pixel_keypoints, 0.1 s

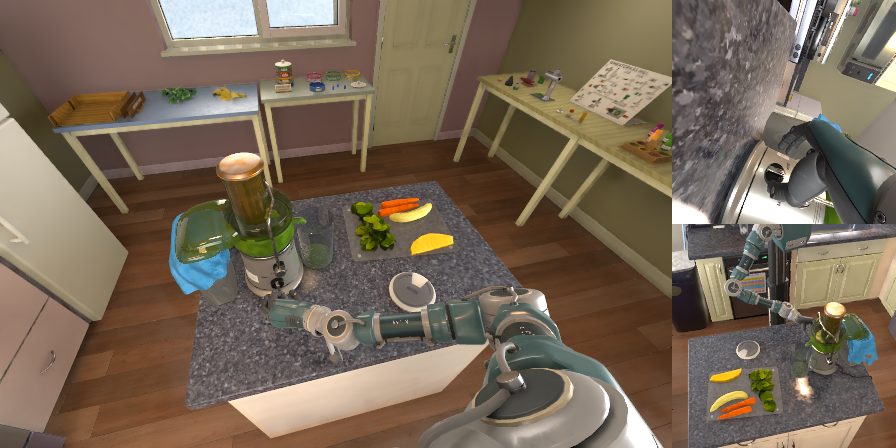R -148 196 728, -34 -35 87, -94 22 -28, 47, tips 15 16 124, 24 78 125, 6 78 125, -10 40 66, -22 39 59. Base. Head -28 45. Camera 723, 0 -71 -71

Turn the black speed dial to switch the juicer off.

R452650506457599506430612503t500500500r500500501l500500500 B500500500
